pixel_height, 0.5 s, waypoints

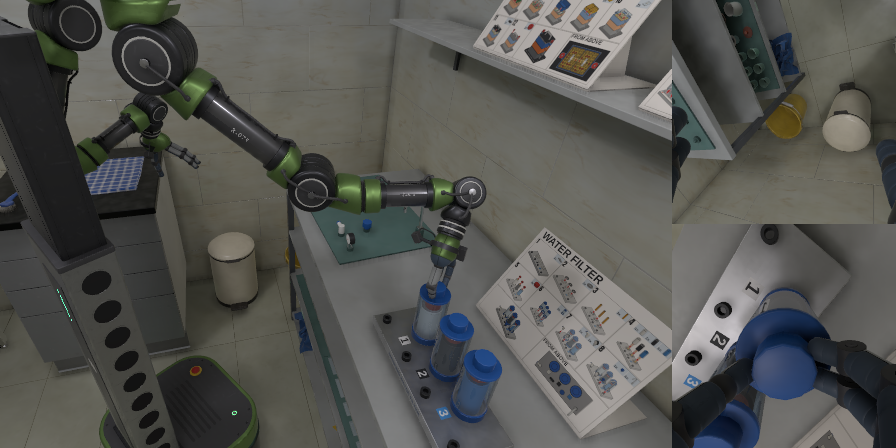R 269 673 742, 0 100 -1, 53 1 85, 35, tips 0 -27 145, 12 24 146, -12 25 146. L -517 646 1270, 40 90 18, -91 37 16, 126, tips 0 75 145, 12 -74 147, -12 -74 147. Base. Camera 883, 2 56 83, 100 -4 0

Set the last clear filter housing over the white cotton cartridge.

R436285209500489500505t500497500i500503500m500503500 L177167236500500500500 B500500500
